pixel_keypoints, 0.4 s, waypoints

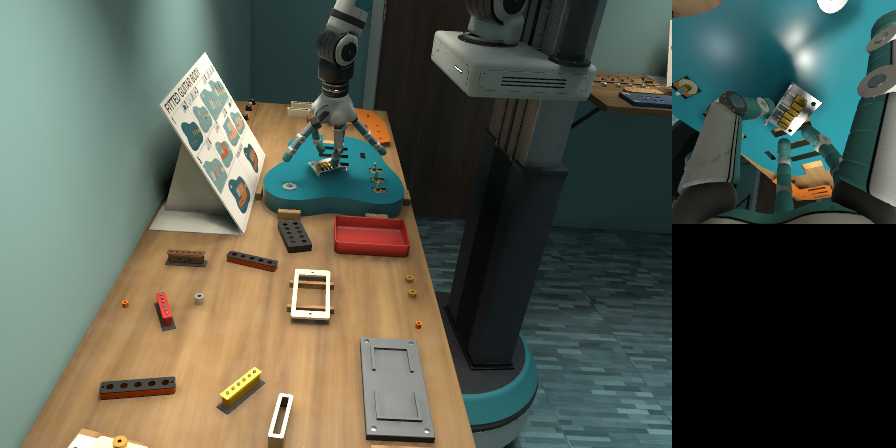R -10 -169 1337, -5 81 59, -22 -58 78, 48, tips 0 -32 147, 112 -36 129, 18 26 147, -19 26 147, -113 -37 129. Base. Camera 600, 7 -87 -49

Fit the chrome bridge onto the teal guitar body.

R491314524501397504481382515t500489500i500500500m507509500r493509500l501500500 B500500500
